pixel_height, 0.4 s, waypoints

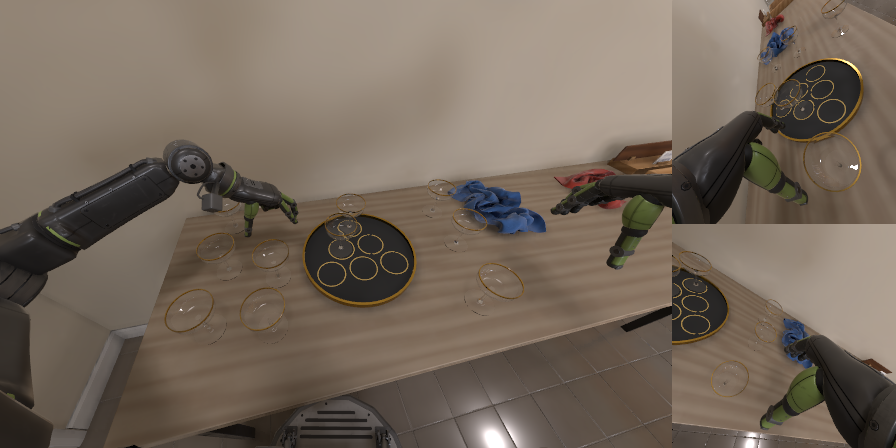R 417 278 257, 0 100 0, 0 0 100, 96, tips 15 -12 123, 21 106 124, 4 106 125, -13 107 122, -28 104 102. L -159 398 392, 0 100 1, -89 0 -45, 96, tips 15 12 123, 24 -104 125, 6 -106 125, -10 -41 65, -21 -39 59. Base. Head 0 45. Camera 546, 0 71 71, 100 0 0

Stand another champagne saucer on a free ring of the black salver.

R585231269 L210239132500483500500t500500500i500498499m500500500r500500500l500500499
